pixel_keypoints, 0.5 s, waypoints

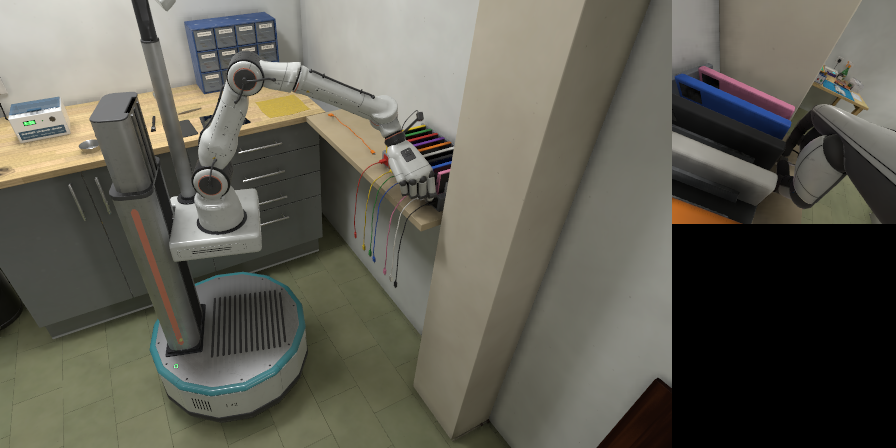R 272 -83 1407, 23 73 65, 39 54 -75, 1, tips 24 50 155, 25 81 158, 9 64 89, -14 61 79, -32 59 72. Base. Camera 1728, -1 -79 -61

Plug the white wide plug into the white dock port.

R580413501584458498585461503t501508496i501492496m500500500r500500500l500500500 B500500500
